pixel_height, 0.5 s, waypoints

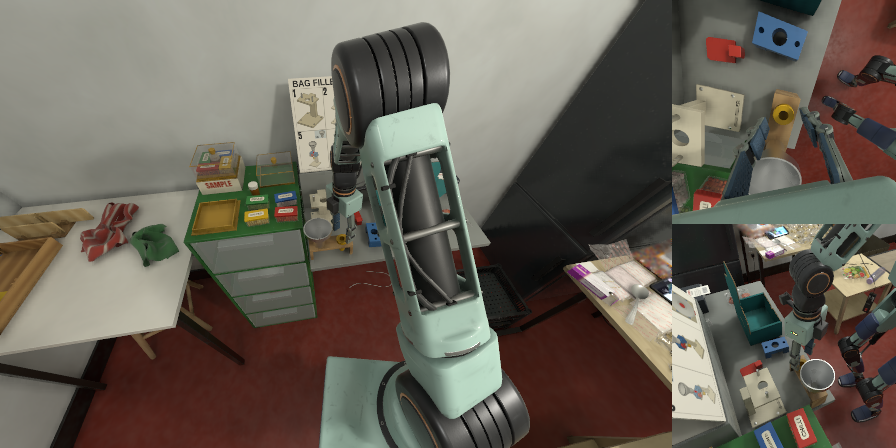R 22 620 498, 0 100 0, 61 0 -79, 57. Camera 731, 0 76 65, 100 0 0

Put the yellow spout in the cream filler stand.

R342235086501500501500
